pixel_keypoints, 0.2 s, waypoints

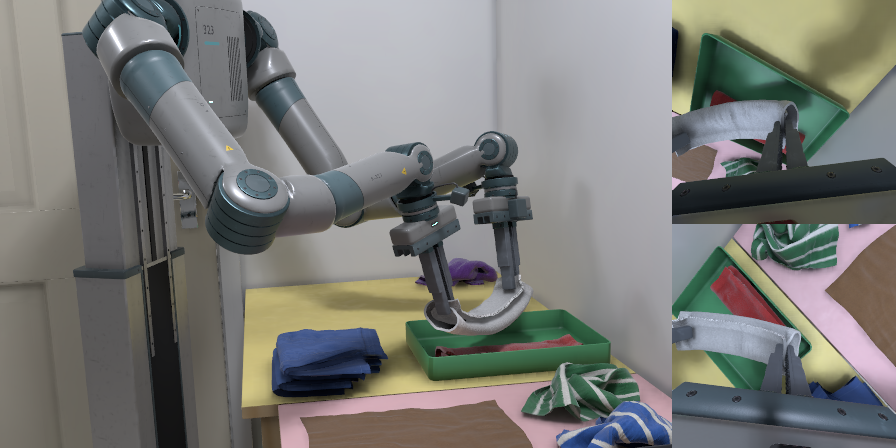R 192 144 1350, 28 94 21, -69 35 -64, 6. L 338 114 1488, 10 99 -5, 74 -4 67, 7. Base. Camera 1267, -5 -98 -17

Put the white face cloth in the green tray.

R589523511611612511601623510 L667495501680585503669587501 B500500500
